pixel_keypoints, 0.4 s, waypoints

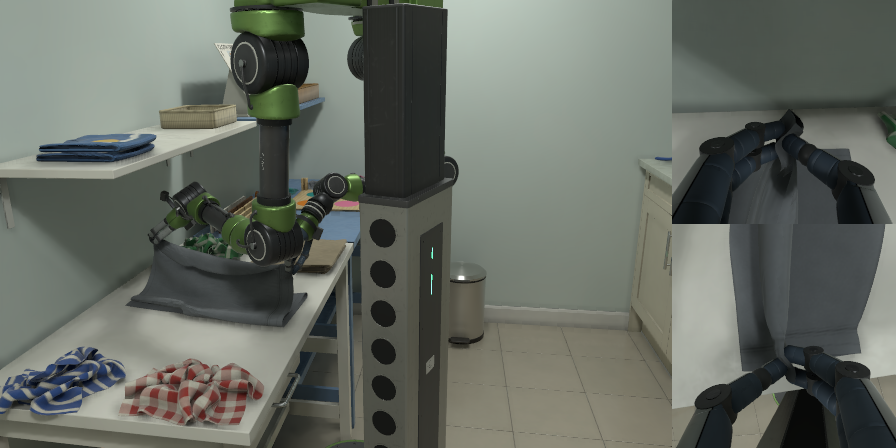R -121 115 1530, -37 91 19, 34 -6 94, 0, tips 0 -5 142, 12 8 144, -12 9 144. L -510 39 1681, -72 54 44, 34 -27 90, 0, tips 0 7 142, 12 -7 145, -12 -9 145. Base. Camera 1451, -3 -96 -28

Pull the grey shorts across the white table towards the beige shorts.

R471507529454571515458571515t500517491i500485493m500488495 L355482543334525530330526530t500493497i500508497m500505498 B500500500
